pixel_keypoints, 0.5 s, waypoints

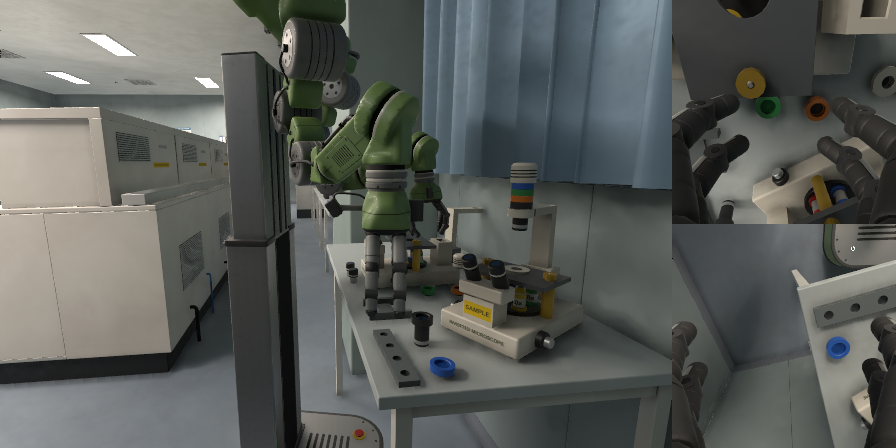R 76 97 537, 2 98 17, 14 -17 97, 126, tips 18 -74 147, 18 74 147, -18 74 147, -18 -74 147. L 282 20 1083, 11 98 16, 99 -12 4, 68, tips 18 43 147, 18 -42 147, -18 -37 147, -18 37 147. Base. Camera 1195, -2 -99 -17

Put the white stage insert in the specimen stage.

R550477500 L615482509633528534621546476t500504500i500495500m500491500r500510500 B500500500
